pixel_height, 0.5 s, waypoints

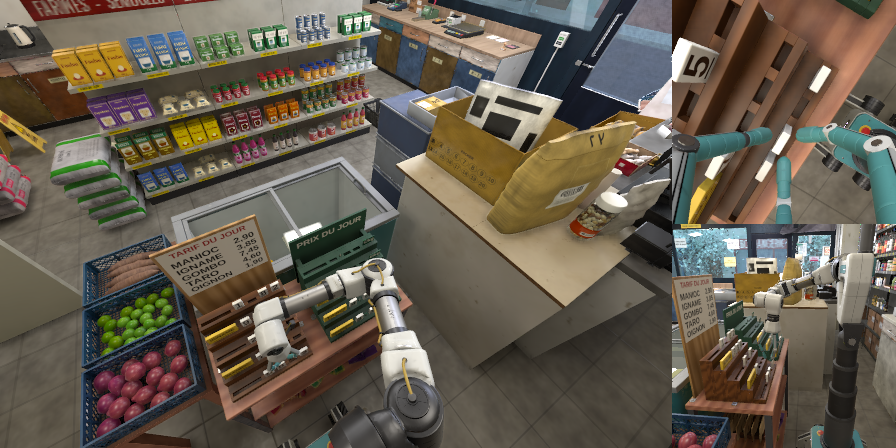R -197 1067 282, -6 99 11, 50 12 -86, 28, tips 0 -21 200, 18 11 199, -17 10 199. Base. Camera 1186, 0 76 65, 100 0 0

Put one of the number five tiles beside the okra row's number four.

R267371056501500501501t500500500i500500500m500500500
